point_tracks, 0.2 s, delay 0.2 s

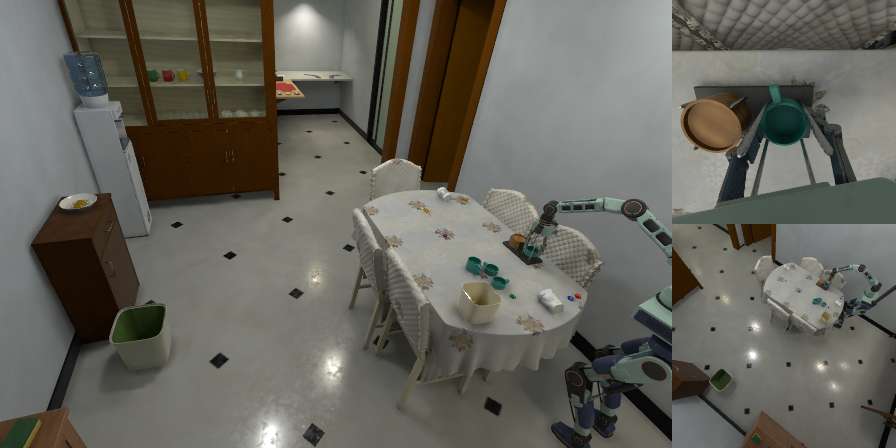R 1145 146 2070, -7 84 55, 53 49 -69, 71. Base. Camera 2031, 6 -83 -55
0: (539.5, 231.1, 2.004)
1: (524.6, 243.9, 2.101)
2: (538.9, 252.4, 2.038)
base: (0.000, 0.000, 0.000)

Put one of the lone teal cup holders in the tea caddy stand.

0: (538.3, 233.9, 2.015)
1: (524.1, 246.8, 2.109)
2: (537.1, 254.6, 2.052)
